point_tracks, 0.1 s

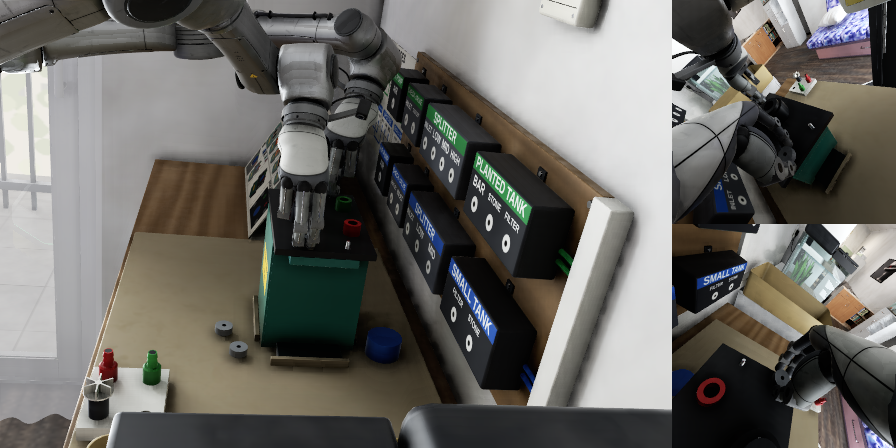R -44 13 944, -14 90 40, 5 41 -91, 19, tips 16 32 134, 26 68 135, 7 67 135, -11 47 60. L -7 -65 1128, -13 91 40, 29 -35 89, 19, tips 16 -33 134, 25 -68 135, 6 -68 135, -11 -46 60. Base. Camera 623, 14 -90 -40
0: (314.0, 151.6, 0.895)
1: (303.3, 226.6, 0.962)
2: (303.5, 238.4, 0.926)
3: (0.016, 0.032, 0.134)
4: (0.026, 0.068, 0.135)
5: (0.007, 0.067, 0.135)
6: (-0.011, 0.047, 0.060)
10: (340.3, 115.1, 1.080)
11: (334.2, 181.0, 1.145)
12: (327.4, 187.9, 1.110)
13: (0.016, -0.033, 0.134)
14: (0.025, -0.068, 0.135)
15: (0.006, -0.068, 0.135)
16: (-0.011, -0.046, 0.060)
base: (0.000, 0.000, 0.000)

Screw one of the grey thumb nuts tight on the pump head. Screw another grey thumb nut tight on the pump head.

0: (314.7, 150.7, 0.896)
1: (303.5, 228.1, 0.955)
2: (302.9, 235.2, 0.933)
3: (0.016, 0.054, 0.127)
4: (0.024, 0.059, 0.132)
5: (0.006, 0.059, 0.132)
10: (341.1, 114.9, 1.079)
11: (333.3, 182.2, 1.137)
12: (328.4, 186.3, 1.116)
13: (0.017, -0.053, 0.127)
14: (0.024, -0.058, 0.132)
15: (0.006, -0.057, 0.130)
16: (-0.011, -0.045, 0.060)
